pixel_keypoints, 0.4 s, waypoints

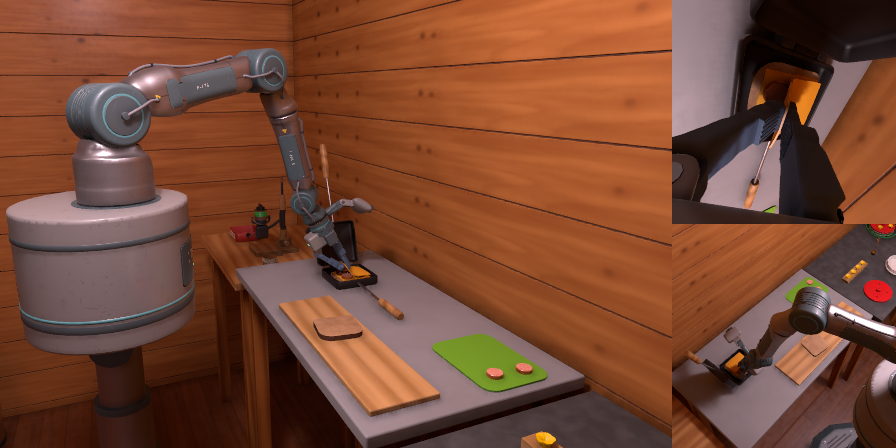R 26 127 1618, 47 80 38, 80 -57 21, 2. Base. Camera 568, 0 -97 -24

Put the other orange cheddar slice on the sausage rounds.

R490514499506564500509561499
